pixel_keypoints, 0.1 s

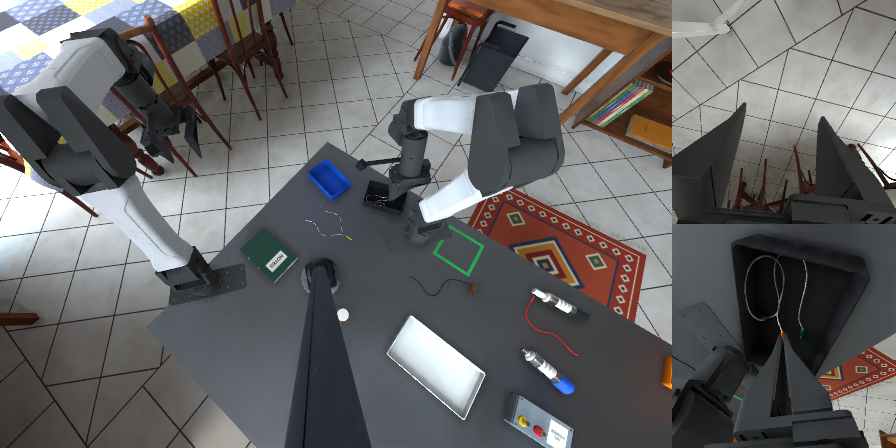R 168 -82 679, 11 66 74, -4 -74 67, 2. L -422 -187 625, 5 40 91, -98 19 -3, 75. Camera 621, 0 -39 -92

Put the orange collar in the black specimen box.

R558410503556463504554459495 L315346500332403500366394500
